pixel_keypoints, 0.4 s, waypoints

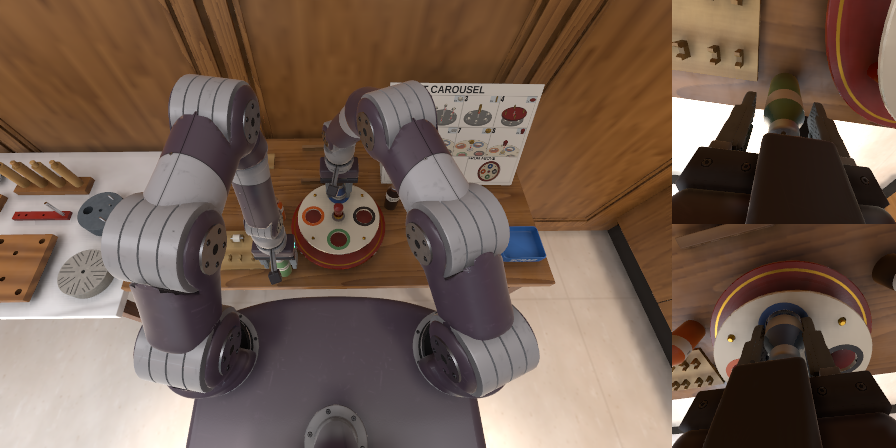R 8 -92 875, 0 46 89, 100 -1 1, 41. L -145 101 823, 0 48 88, 100 0 0, 62. Base. Head 0 62. Camera 840, 0 -47 -88

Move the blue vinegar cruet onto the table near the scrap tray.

R502401474492443477512443477 L435521475459551478428551478 B500500500
